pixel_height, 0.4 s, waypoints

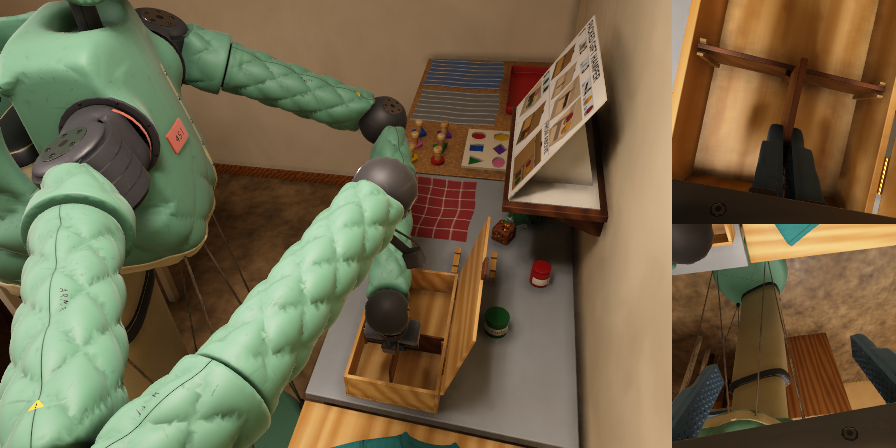R -66 630 591, -42 90 8, -16 1 -99, 110. L 40 1020 757, 10 94 33, 96 0 -28, 4. Base. Camera 1129, -6 65 76, 100 10 0

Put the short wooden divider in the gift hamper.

R331283499 L396345105500500500496 B500500500
